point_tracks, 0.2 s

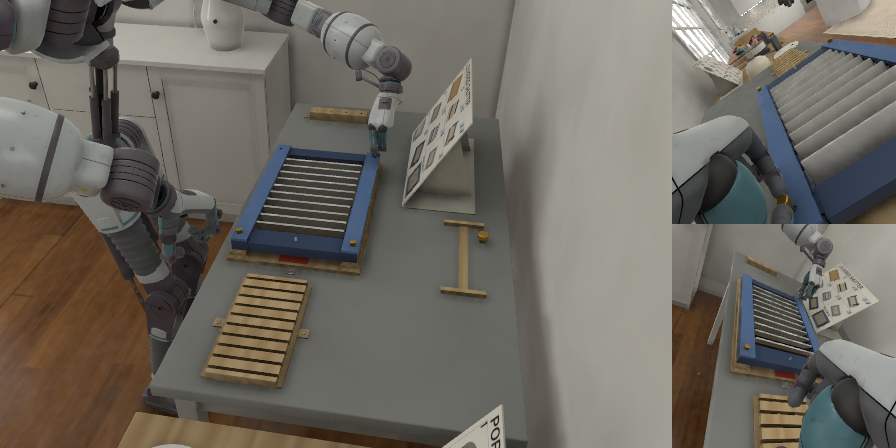R -274 48 1192, -1 81 59, 61 -46 64, 29, tips 24 24 134, 24 93 136, 9 55 93. L 118 -199 1740, -1 85 53, 17 -52 84, 2, tips 25 -41 133, 27 -71 136, 9 -56 78. Base. Camera 1736, 0 -81 -59
0: (185.1, 196.0, 1.122)
1: (183.8, 253.8, 1.177)
2: (203.1, 241.4, 1.208)
3: (0.024, 0.024, 0.134)
4: (0.024, 0.093, 0.136)
5: (0.009, 0.055, 0.093)
10: (378.8, 112.6, 1.677)
11: (377.1, 151.0, 1.749)
12: (376.2, 154.3, 1.730)
13: (0.025, -0.041, 0.133)
14: (0.027, -0.071, 0.136)
15: (0.009, -0.056, 0.078)
base: (0.000, 0.000, 0.000)

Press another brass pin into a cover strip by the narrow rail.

0: (185.2, 196.1, 1.122)
1: (183.8, 254.0, 1.177)
2: (203.1, 241.5, 1.208)
4: (0.025, 0.094, 0.135)
5: (0.009, 0.054, 0.092)
10: (378.7, 114.0, 1.679)
11: (376.9, 152.5, 1.751)
12: (376.1, 155.5, 1.734)
13: (0.025, -0.046, 0.131)
14: (0.028, -0.066, 0.133)
